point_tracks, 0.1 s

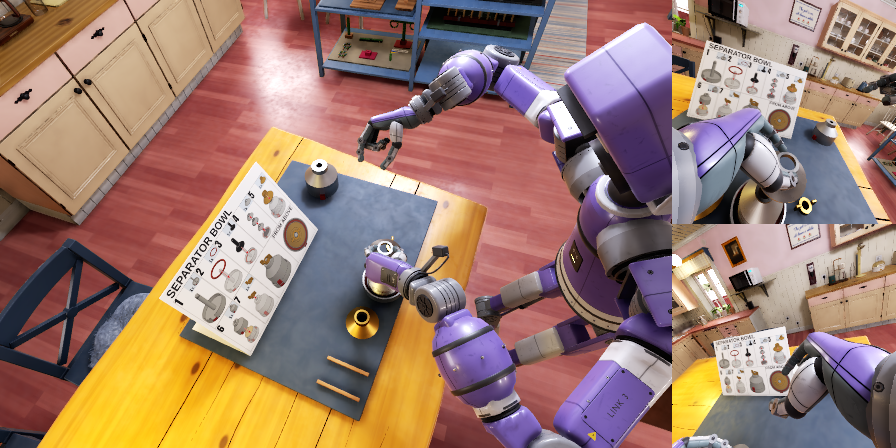R 84 -146 861, -33 93 17, -87 -37 32, 26, tips 15 18 124, 15 75 126, 7 44 74, -10 40 66. L 112 59 870, 15 -29 94, 99 6 -14, 20, tips 15 -22 124, 15 -69 125, 7 -45 63, -10 -43 56. Base. Camera 1874, -8 -54 -84
0: (390.3, 107.6, 0.840)
1: (381.0, 162.2, 0.853)
2: (362.9, 156.0, 0.868)
3: (0.015, 0.018, 0.124)
4: (0.015, 0.075, 0.126)
5: (0.007, 0.044, 0.074)
6: (-0.010, 0.040, 0.066)
10: (382.0, 269.7, 0.756)
11: (392.3, 249.1, 0.867)
12: (374.9, 247.8, 0.872)
13: (0.015, -0.022, 0.124)
14: (0.015, -0.069, 0.125)
15: (0.007, -0.045, 0.063)
16: (-0.010, -0.043, 0.056)
base: (0.000, 0.000, 0.000)

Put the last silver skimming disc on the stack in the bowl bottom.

0: (390.4, 107.7, 0.841)
1: (381.0, 162.4, 0.854)
2: (362.9, 156.1, 0.869)
6: (-0.010, 0.040, 0.065)
10: (381.7, 277.1, 0.748)
11: (389.0, 255.2, 0.860)
12: (378.0, 254.3, 0.863)
13: (0.015, -0.028, 0.123)
14: (0.015, -0.064, 0.125)
15: (0.007, -0.044, 0.065)
16: (-0.010, -0.042, 0.058)
